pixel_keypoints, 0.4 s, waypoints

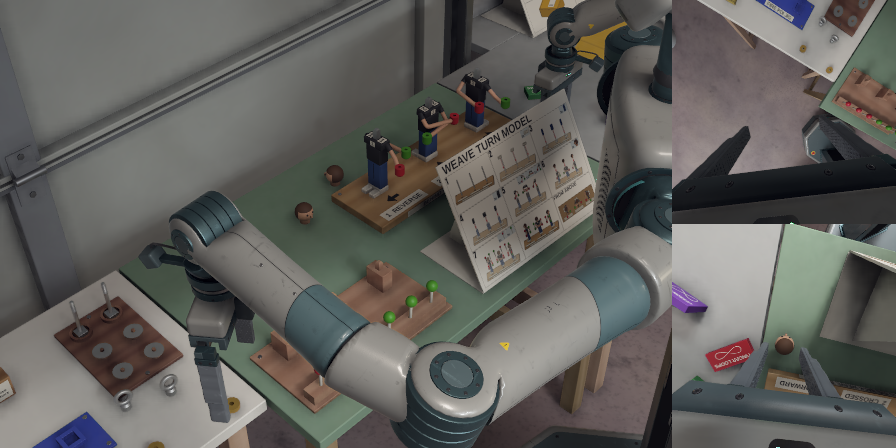R 504 -226 2206, 5 76 65, -68 50 -54, 57. L -139 201 1280, 5 76 65, 17 -65 74, 128. Base. Camera 1357, -5 -76 -65

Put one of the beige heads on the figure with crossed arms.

R717315514721367514702390513 L386627500 B500500500
